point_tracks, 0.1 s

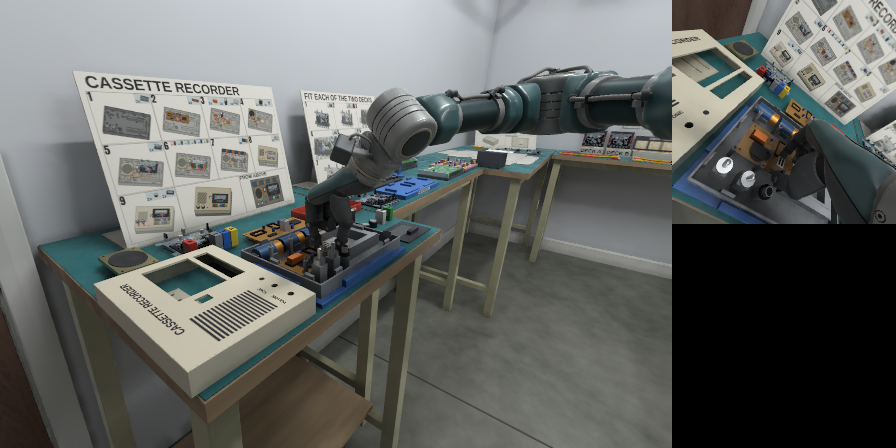R -14 35 537, -3 94 33, -80 -22 56, 10, tips 15 29 124, 15 64 126, 7 43 75, -10 40 67, -22 39 60. Base. Camera 253, 3 -94 -34
0: (328.2, 171.6, 0.497)
1: (333.7, 246.6, 0.528)
2: (319.6, 241.9, 0.545)
3: (0.015, 0.029, 0.124)
4: (0.015, 0.064, 0.126)
5: (0.007, 0.043, 0.075)
6: (-0.010, 0.040, 0.067)
7: (-0.022, 0.039, 0.060)
base: (0.000, 0.000, 0.000)

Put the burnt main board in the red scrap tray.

0: (328.2, 171.5, 0.497)
1: (332.9, 246.2, 0.529)
2: (319.8, 241.8, 0.545)
3: (0.015, 0.032, 0.124)
4: (0.016, 0.061, 0.126)
5: (0.006, 0.044, 0.074)
6: (-0.010, 0.041, 0.066)
7: (-0.021, 0.039, 0.060)
